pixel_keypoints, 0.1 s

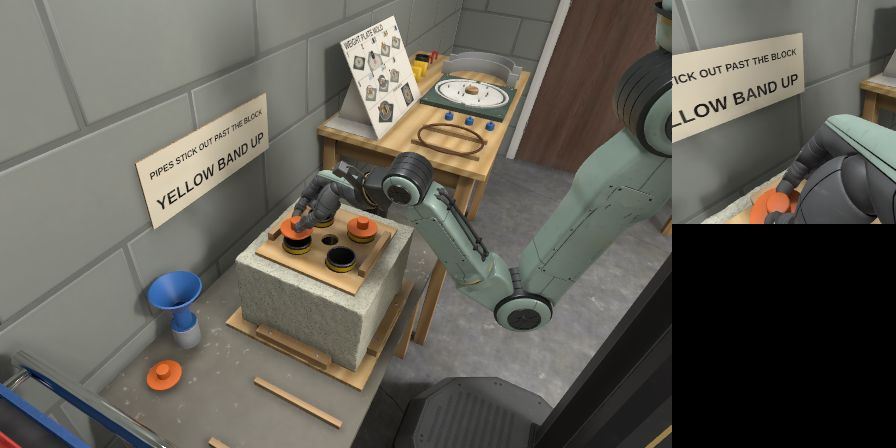R -74 -9 848, -67 65 36, -19 -62 77, 8, tips 20 38 148, 21 75 149, 8 54 76, -14 51 67. Base. Camera 800, 6 -78 -62

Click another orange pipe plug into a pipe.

R503433504464496508463488501t504531488i506470487m500500500r500500500 B500500500
